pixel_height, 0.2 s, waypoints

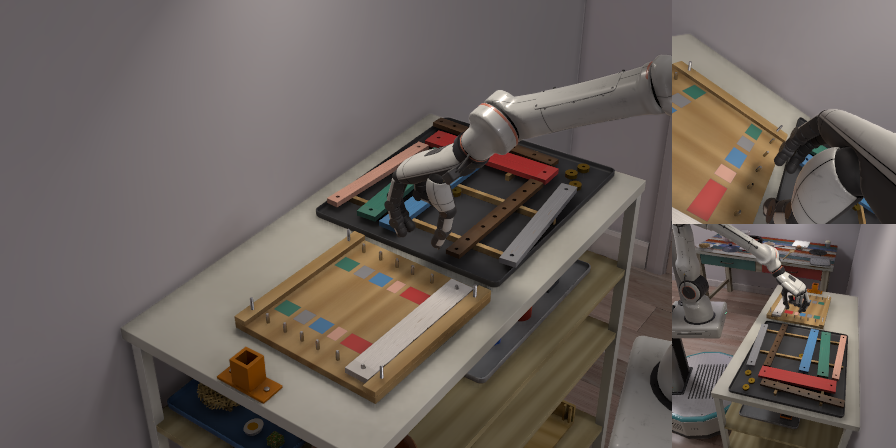R 111 1034 1520, -3 100 0, -76 -2 65, 49, tips 21 31 176, 34 101 178, 9 102 178, -14 57 94, -30 56 84. Base. Camera 1132, -2 55 83, 100 4 0

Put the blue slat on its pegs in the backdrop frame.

R423214097501500500501t500500500i500500500m500500500r500500501l500501500
